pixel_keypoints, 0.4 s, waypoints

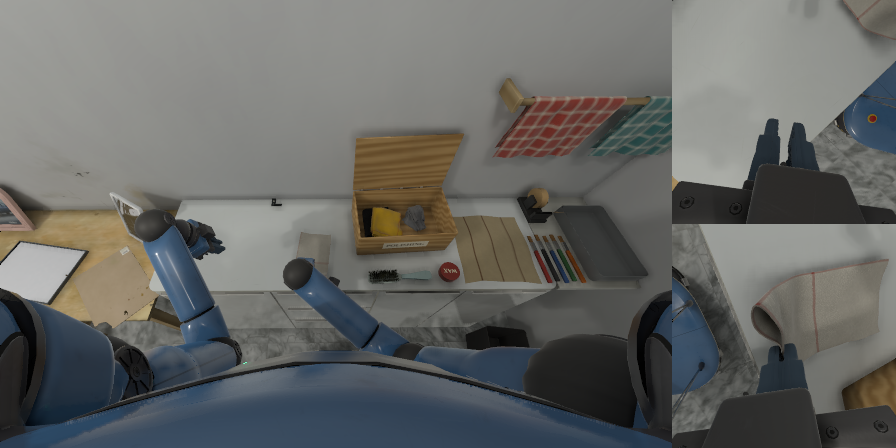R -90 167 838, 0 21 98, 6 -98 21, 3. L -357 69 774, 18 29 94, 55 76 -34, 13. Base. Head 0 58. Camera 882, 0 -53 -85

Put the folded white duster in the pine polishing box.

R467554464472558472472551469 L354518501384539501380526501 B500500500
